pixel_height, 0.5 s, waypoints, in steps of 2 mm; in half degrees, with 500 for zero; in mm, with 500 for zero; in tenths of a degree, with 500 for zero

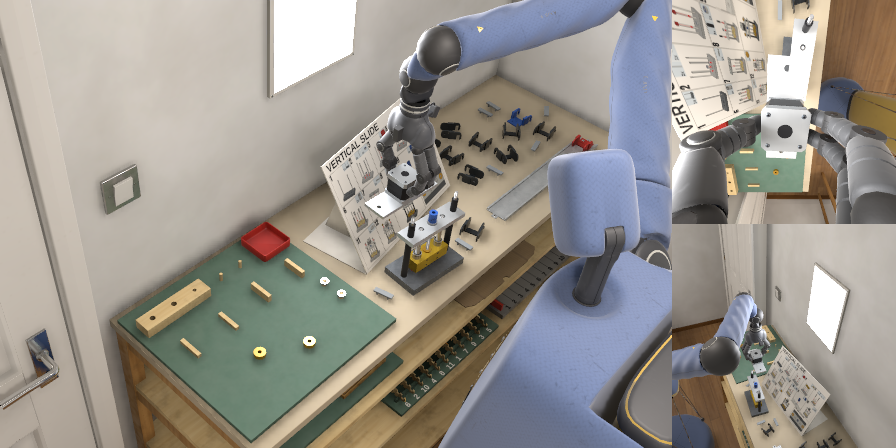R 214 1166 1406, 0 100 0, 69 0 -72, 50, tips 0 -36 176, 15 37 178, -15 37 178. Base. Camera 2334, 4 68 73, 100 -6 0

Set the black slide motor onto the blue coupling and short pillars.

R446183571499504499485t500530490i500476494m500476494 B500500500
